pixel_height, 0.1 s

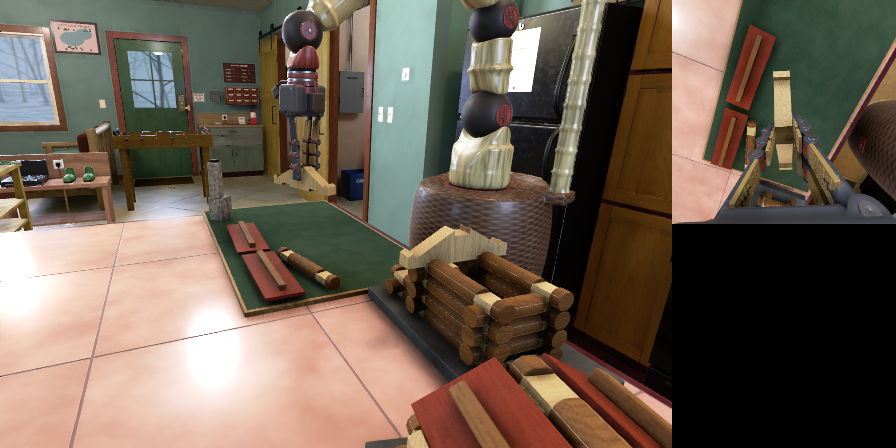R -71 151 877, 0 100 0, 67 0 74, 23. Camera 331, 0 30 95, 100 -1 0

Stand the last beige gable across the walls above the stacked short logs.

R315169190500486499477
